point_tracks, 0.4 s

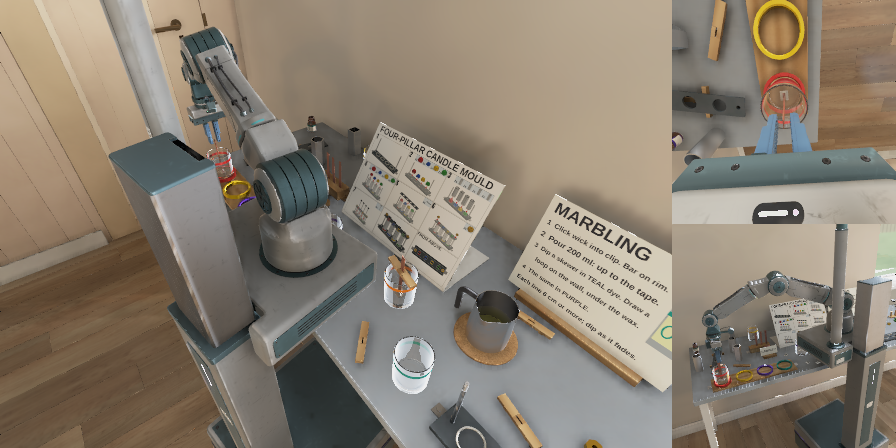R -410 -287 1310, 3 75 66, -82 40 -42, 16. Base. Camera 784, -2 -76 -65
0: (204.3, 103.8, 1.231)
1: (218.3, 136.2, 1.317)
2: (208.3, 139.4, 1.303)
base: (0.000, 0.000, 0.000)

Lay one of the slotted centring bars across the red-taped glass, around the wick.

0: (217.4, 92.4, 1.187)
1: (231.2, 126.9, 1.272)
2: (220.6, 129.7, 1.260)
